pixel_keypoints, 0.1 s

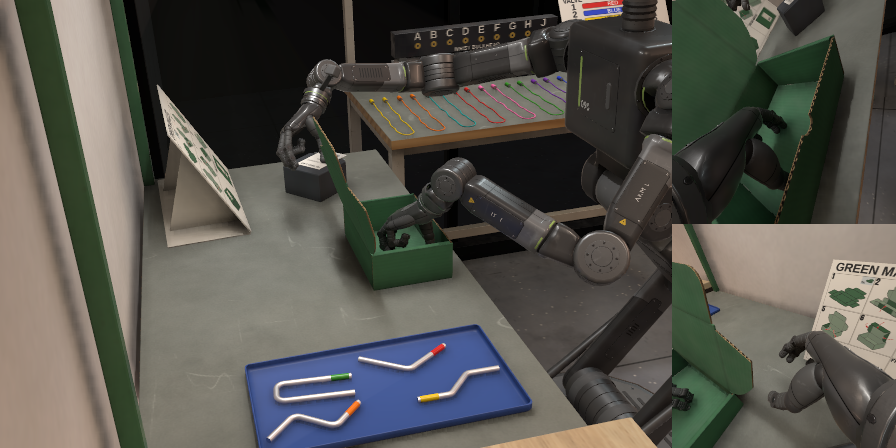R -63 -144 1755, 28 95 -16, -91 21 -37, 56, tips 14 11 124, 24 82 125, 6 82 125, -10 40 67, -22 39 59. L 154 61 1629, 5 89 45, 84 21 -50, 81, tips 15 2 124, 24 -94 126, 7 -94 125, -10 -40 66, -21 -39 59. Base. Camera 1646, -6 -90 -44

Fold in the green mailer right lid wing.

R453340487484410487450420486t500500500i500500500m500500500r500500500l500500500 L573474502591557505555543500t501494501i500500500m499498501r500500500l500499499 B500500500
